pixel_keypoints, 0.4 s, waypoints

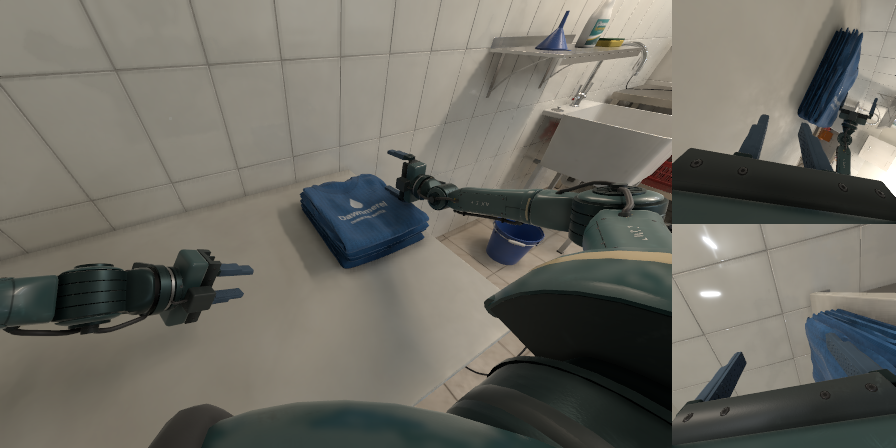R 174 -168 765, -48 -47 74, 4 83 56, 109. L -185 112 465, 52 13 85, 43 -89 -13, 41. Base. Head -28 40. Camera 1298, 0 -77 -64

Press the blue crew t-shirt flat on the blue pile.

R580443505555391502552451508 L337594502410564501398605501 B500500500
